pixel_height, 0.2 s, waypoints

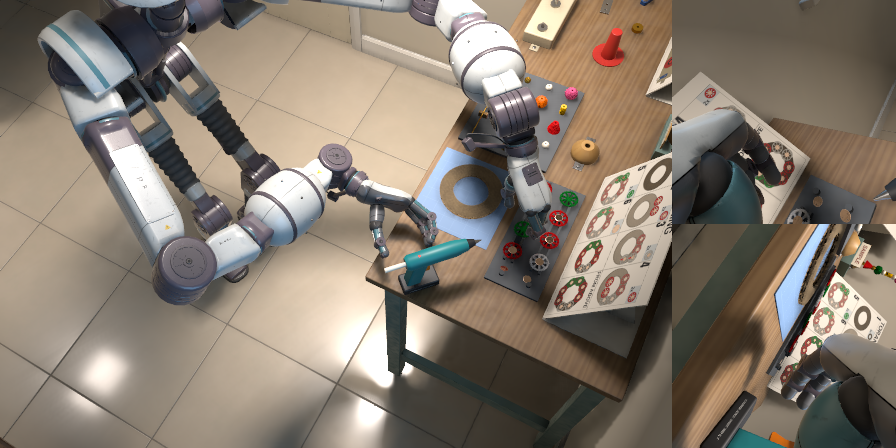R 52 1403 707, 27 20 -94, 94 13 30, 89, tips 22 3 154, 30 113 155, 6 112 154. L 297 1303 710, 1 100 -2, -44 2 90, 39, tips 22 -17 145, 22 -98 144, 9 -54 93. Base. Camera 1476, -7 88 48, 100 8 0

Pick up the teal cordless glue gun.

R405243073500500500501i500501500m500500500 L523227125499502499499t500498498i500499500m500500500
